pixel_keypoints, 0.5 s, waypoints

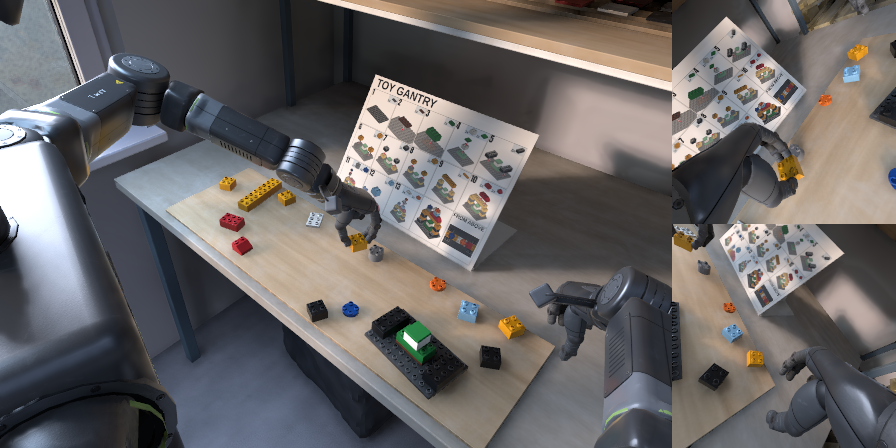R 360 177 756, 0 77 64, 19 -62 76, 53, tips 15 13 125, 24 81 126, 6 81 125, -10 40 67, -21 39 60. L 44 29 967, 2 77 63, -92 26 -29, 26, tips 15 -26 124, 23 -67 125, 7 -67 125, -9 -40 59, -21 -41 53. Base. Camera 705, 0 -78 -63

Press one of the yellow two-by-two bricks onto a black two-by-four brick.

R748586500727694498719637502t500500500i500500500m500500500l500500500 L547502377536582387551572388t502477493i499512497m499510496r499499498l500500498 B500500500
